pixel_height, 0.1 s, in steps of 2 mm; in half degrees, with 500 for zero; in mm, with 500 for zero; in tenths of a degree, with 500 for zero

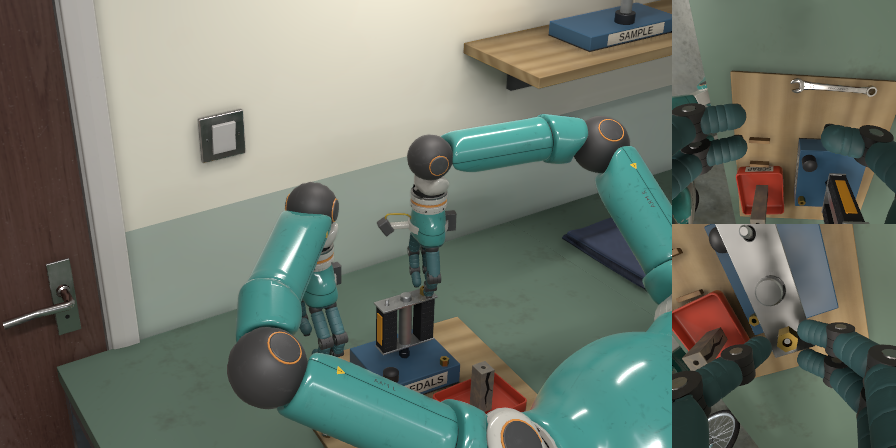R 140 900 1401, 0 100 -1, -17 1 99, 17, tips 0 -17 145, 12 17 146, -12 17 146. L -44 880 1201, -1 100 0, -44 0 90, 46, tips 0 32 129, 12 -31 131, -12 -31 131. Base. Camera 1962, -1 49 87, 100 1 0

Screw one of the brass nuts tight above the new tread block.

R426282531499443501500t500500500i500500500m500499500 L314344541t500500501i500500500m500500500 B500500500
